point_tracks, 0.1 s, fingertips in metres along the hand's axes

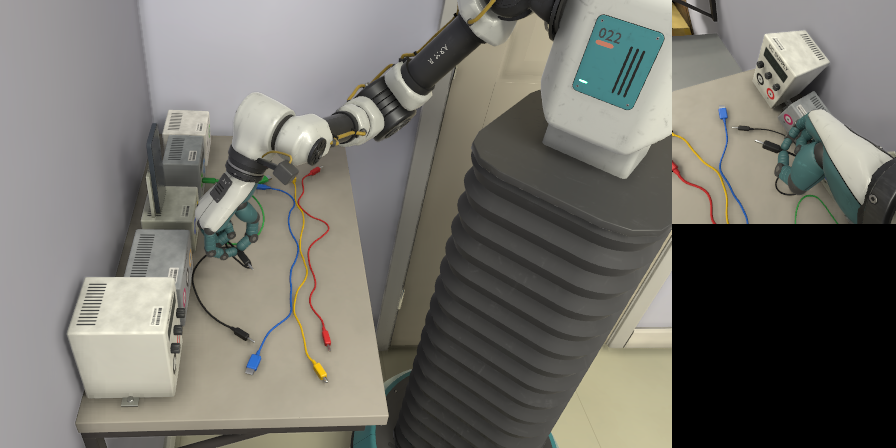R -160 47 966, 15 74 65, -85 43 -30, 0, tips 17 37 106, 19 53 108, 6 44 65, -10 43 58, -22 41 52. Base. Camera 786, 9 -76 -65
0: (215.5, 194.9, 0.887)
1: (241.6, 249.6, 0.969)
2: (230.5, 255.1, 0.963)
3 thumb: (0.017, 0.037, 0.106)
4 index: (0.019, 0.053, 0.108)
5 middle: (0.006, 0.044, 0.065)
6 ring: (-0.010, 0.043, 0.058)
7 little: (-0.022, 0.041, 0.052)
base: (0.000, 0.000, 0.000)

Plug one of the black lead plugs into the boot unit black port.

0: (216.5, 193.1, 0.888)
1: (241.4, 250.9, 0.964)
2: (229.3, 255.1, 0.960)
3 thumb: (0.018, 0.041, 0.104)
4 index: (0.020, 0.049, 0.106)
5 middle: (0.006, 0.044, 0.064)
6 ring: (-0.010, 0.042, 0.058)
7 little: (-0.021, 0.041, 0.052)
